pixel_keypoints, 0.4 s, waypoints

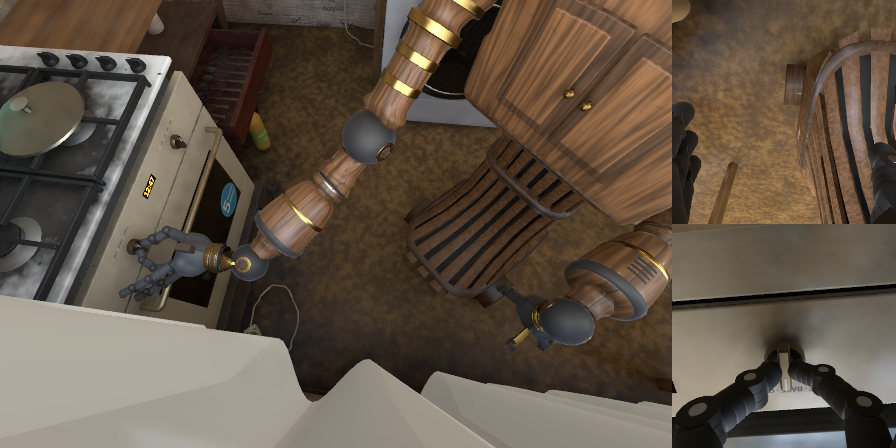R -407 52 685, -99 -12 12, -15 92 -35, 3, tips 0 -11 144, 23 100 132, 0 10 146, -23 99 132. L 450 214 761, 26 21 94, -59 -74 33, 126, tips 0 76 145, 23 -74 147, 0 -74 147, -23 -74 147. Camera 1333, -6 -36 -93

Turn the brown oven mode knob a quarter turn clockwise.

R364545501313530502308539499t500522487i500490508m500464477r500490507 L704637500
